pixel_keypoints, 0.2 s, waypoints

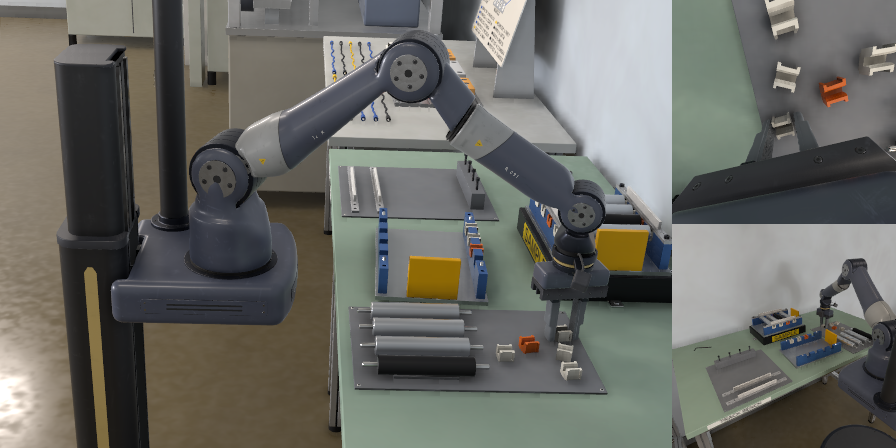R 371 177 1487, -4 91 40, -98 4 -18, 30. Base. Camera 756, 4 -92 -40

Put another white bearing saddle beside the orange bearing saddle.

R734562500729658498718659502 B500500500
